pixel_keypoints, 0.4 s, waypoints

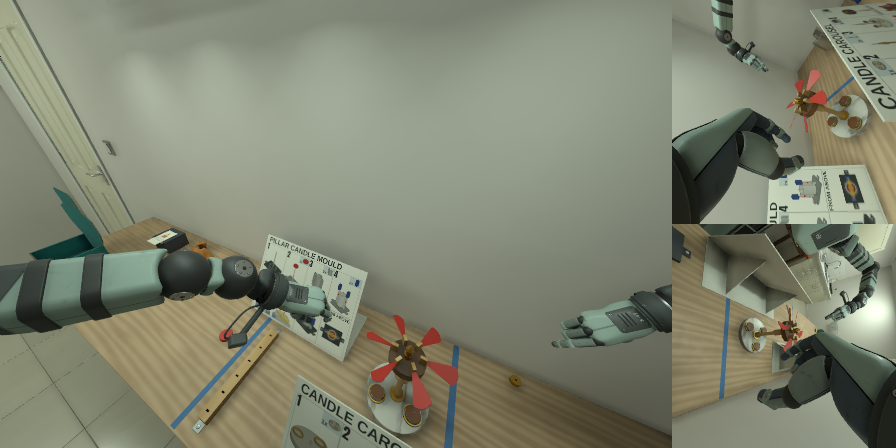R 466 231 443, -8 61 79, -98 10 -17, 33, tips 13 7 104, 13 71 105, 5 36 62, -9 34 55. L -40 202 475, 18 66 73, -98 11 14, 13, tips 12 -21 104, 13 -58 105, 5 -36 62, -8 -34 56. Base. Camera 747, 0 -86 -51

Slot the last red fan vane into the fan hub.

done
